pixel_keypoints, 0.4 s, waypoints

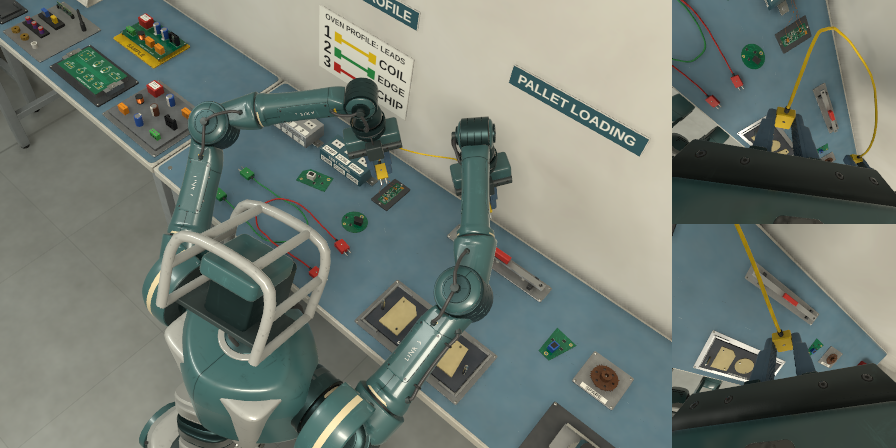R 309 -42 1386, 25 59 77, 96 -23 -14, 23. L 96 -119 1427, 23 57 79, 97 -21 -13, 23. Base. Camera 2168, 2 -60 -80

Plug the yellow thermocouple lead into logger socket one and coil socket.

R643403484642459487653457488 L531353494546408497537410496 B500500500
